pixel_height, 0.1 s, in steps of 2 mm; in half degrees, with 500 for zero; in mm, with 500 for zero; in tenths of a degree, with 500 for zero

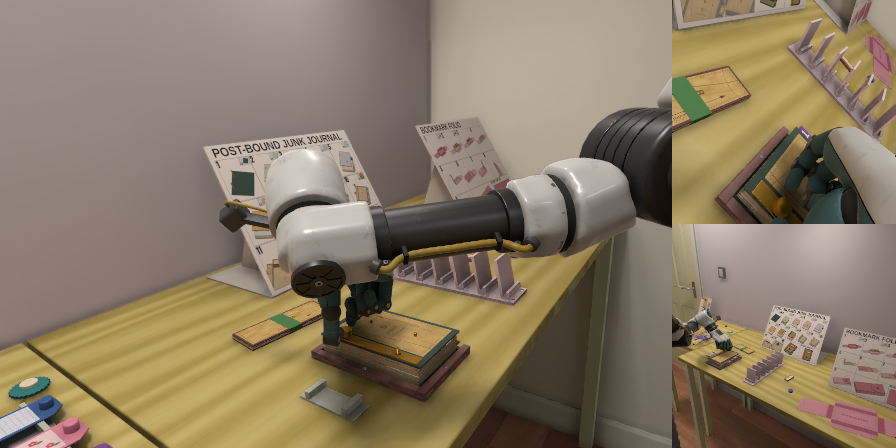R -1 276 518, 0 100 -1, 42 0 91, 14, tips 17 27 106, 18 67 107, 7 44 73, -10 41 63, -21 39 57. Base. Camera 1092, -1 25 97, 100 5 0

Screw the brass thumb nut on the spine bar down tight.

R346333408500445500501t500500500i500500500m500500501r500501501l500500503 B500500500
